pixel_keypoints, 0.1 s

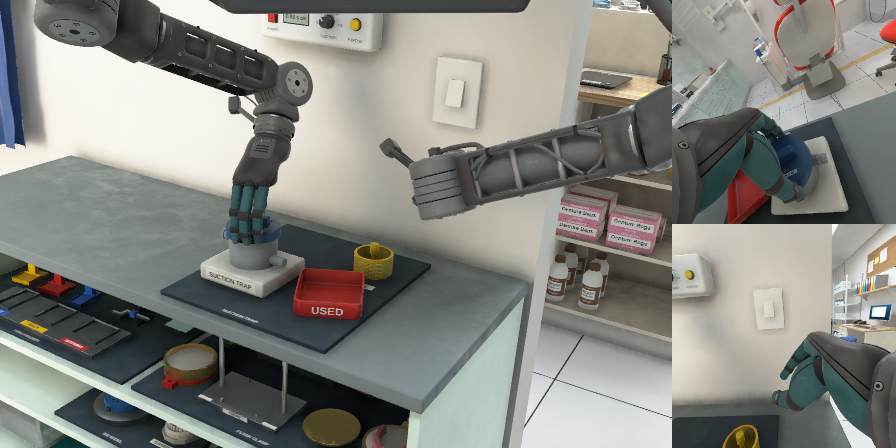R 137 -48 1155, -29 34 89, 71 -55 44, 10, tips 15 29 125, 15 65 126, 6 43 74, -10 40 66. L -133 -1 1209, -5 92 38, 24 -36 90, 77, tips 16 -3 125, 22 -95 127, 4 -96 126, -12 -93 122. Base. Camera 1422, 4 -92 -38

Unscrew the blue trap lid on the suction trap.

R625402499583461498598442500t500500500i500500500m500500500r500500500 L414390496410486490418516502t502453492i499525500m500517498r500502500 B500500500
